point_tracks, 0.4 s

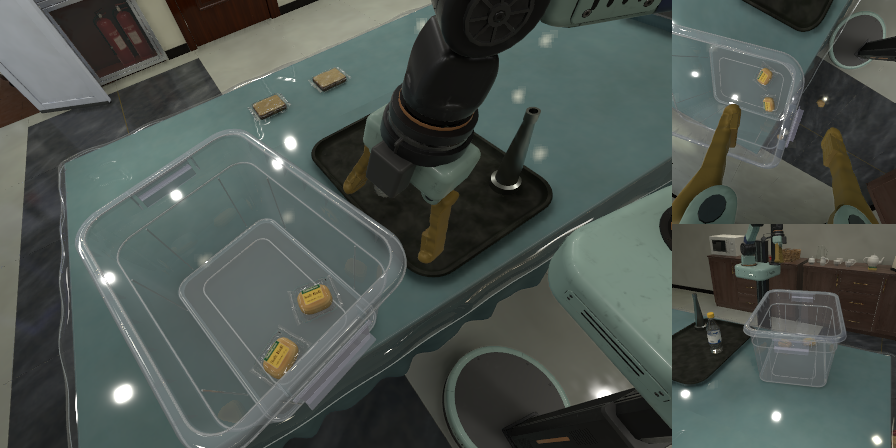R 61 -12 365, -7 50 86, 67 66 -33, 100. Camera 756, -14 -57 -81
0: (423.0, 132.0, 0.262)
1: (353.2, 179.0, 0.385)
2: (432.6, 249.8, 0.345)

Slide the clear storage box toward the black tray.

0: (407.4, 143.8, 0.249)
1: (338.0, 189.6, 0.371)
2: (420.6, 263.0, 0.333)
